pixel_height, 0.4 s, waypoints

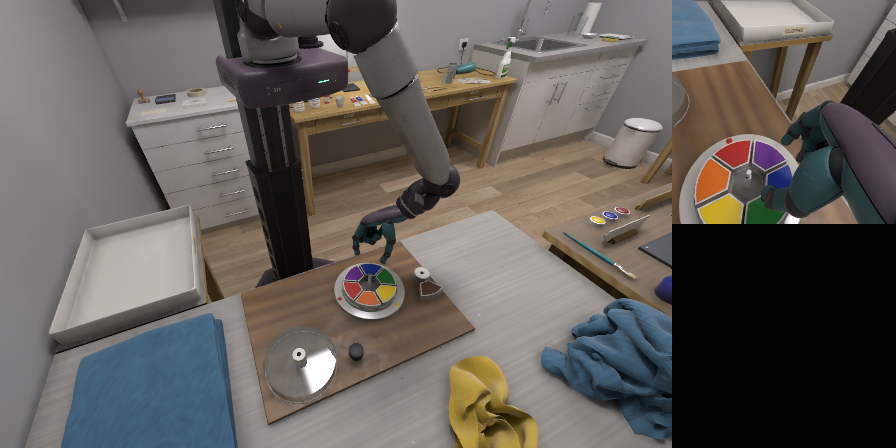R 67 528 513, -19 91 -36, -90 -1 43, 33, tips 15 14 124, 15 80 125, 6 44 72, -10 40 63, -22 39 56. Base. Camera 638, -2 64 77, 100 3 0

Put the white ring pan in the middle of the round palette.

R406250113504429498501t500500500i499500500m500500501r500501502l501500502 B500500500
